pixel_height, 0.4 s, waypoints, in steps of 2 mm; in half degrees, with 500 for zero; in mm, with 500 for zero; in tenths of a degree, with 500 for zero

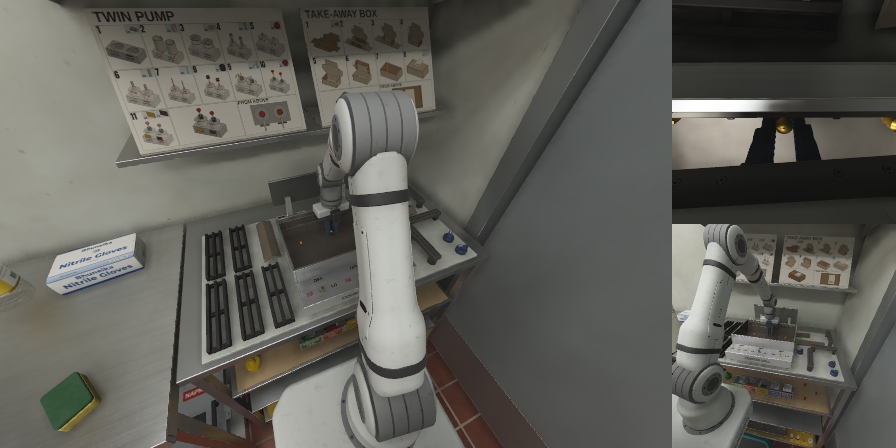R -16 581 587, 0 100 0, 89 0 46, 17. Base. Camera 1542, 0 68 73, 100 0 0

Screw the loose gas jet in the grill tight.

R331229481500496500515 B500500500
